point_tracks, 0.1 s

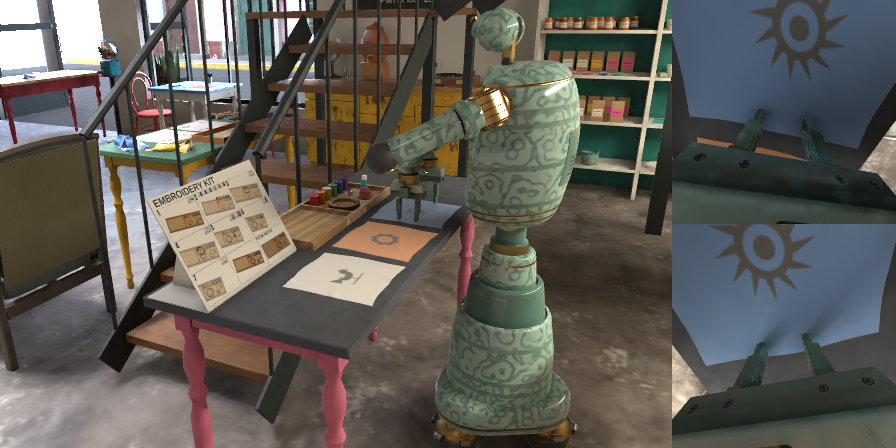R 334 -93 2154, 2 94 34, -89 -14 43, 49. L 242 -25 1976, 2 94 35, 89 14 -43, 51. Base. Camera 1520, -2 -94 -35
0: (427.3, 165.9, 2.112)
1: (435.3, 198.9, 2.139)
2: (417.3, 196.6, 2.169)
10: (407.8, 181.3, 1.935)
11: (416.9, 217.1, 1.961)
12: (397.0, 214.2, 1.991)
base: (0.000, 0.000, 0.000)

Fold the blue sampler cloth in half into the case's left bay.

0: (427.5, 166.8, 2.114)
1: (435.4, 199.8, 2.140)
2: (417.4, 197.4, 2.170)
10: (407.7, 182.1, 1.935)
11: (416.8, 217.9, 1.961)
12: (396.9, 215.0, 1.992)
